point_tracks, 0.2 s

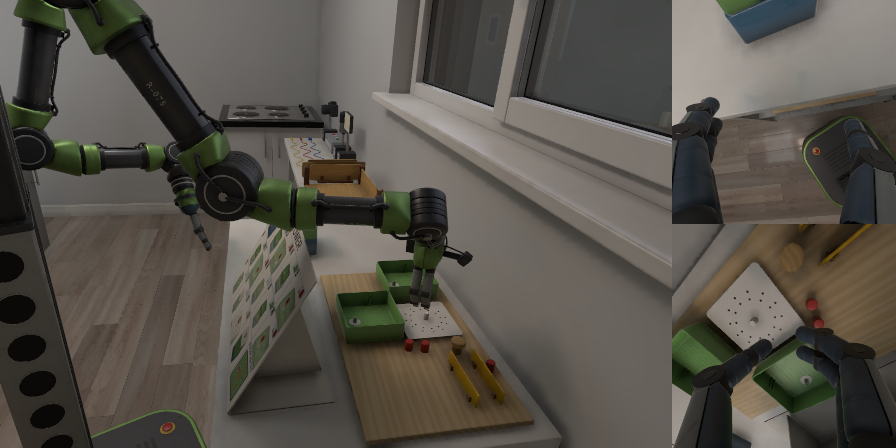R 187 153 933, 0 89 45, -40 41 -82, 25, tips 0 -21 145, 12 21 147, -12 20 147. L -356 18 1292, 48 74 47, -8 57 -81, 126, tips 0 75 145, 12 -74 147, -12 -74 147. Base. Camera 1513, 5 -91 -41
0: (428.4, 245.8, 0.879)
1: (425.2, 289.1, 0.952)
2: (420.3, 300.6, 0.915)
3: (0.000, -0.021, 0.145)
4: (0.012, 0.021, 0.147)
5: (-0.012, 0.020, 0.147)
10: (188.2, 197.9, 1.235)
11: (206.4, 244.2, 1.232)
12: (221.4, 215.1, 1.351)
13: (0.000, 0.075, 0.145)
14: (0.012, -0.074, 0.147)
15: (-0.012, -0.074, 0.147)
base: (0.000, 0.000, 0.000)

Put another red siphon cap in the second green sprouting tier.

0: (438.9, 261.3, 0.850)
1: (433.0, 306.6, 0.919)
2: (427.5, 318.1, 0.881)
10: (188.1, 197.9, 1.235)
11: (206.4, 244.2, 1.232)
12: (221.4, 215.1, 1.351)
